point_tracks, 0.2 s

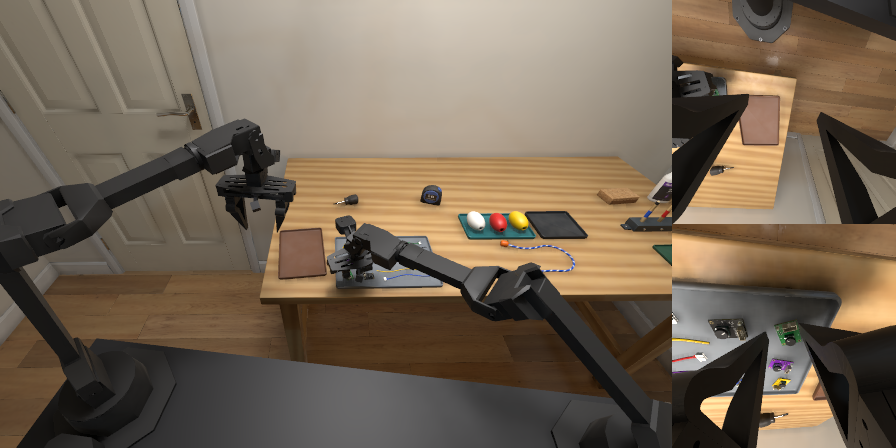R 44 138 879, -9 55 83, -93 24 -27, 30. L -158 2 671, -3 78 62, -99 -9 7, 66. Camera 714, 0 -75 -66
0: (357.4, 252.1, 0.779)
1: (358.9, 269.8, 0.886)
2: (342.5, 274.8, 0.872)
10: (253.6, 174.7, 0.596)
11: (241.6, 222.2, 0.674)
12: (280.8, 225.7, 0.668)

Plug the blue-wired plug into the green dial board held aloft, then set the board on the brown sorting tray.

0: (357.5, 251.9, 0.781)
1: (358.9, 269.5, 0.888)
2: (342.4, 274.4, 0.874)
10: (253.6, 174.6, 0.596)
11: (241.6, 222.1, 0.674)
12: (280.8, 225.6, 0.668)
